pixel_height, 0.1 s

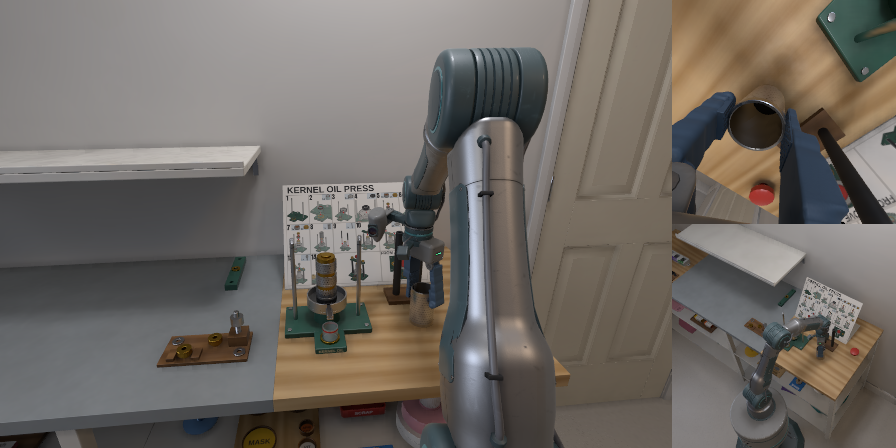R 184 449 738, 0 100 0, -58 0 81, 58. Base. Camera 515, 0 35 94, 100 1 0

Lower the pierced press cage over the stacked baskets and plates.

R413290070500500500487 B500500500
